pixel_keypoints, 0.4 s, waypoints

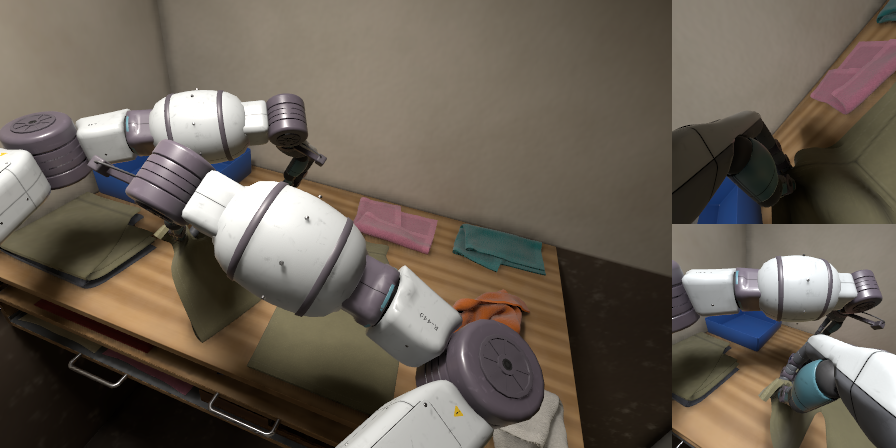R -283 18 719, -42 65 63, 26 -58 77, 0, tips 22 59 151, 31 79 154, 6 80 154. L -117 -103 1030, -37 69 63, -40 49 -77, 0, tips 22 -36 153, 29 -56 153, 8 -56 152. Base. Camera 683, 9 -81 -58

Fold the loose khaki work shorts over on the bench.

R393448460368520464374510465t503527486i499481493m500491496 L487385482466442483470437483t504465487i500519491m500507496 B500500500
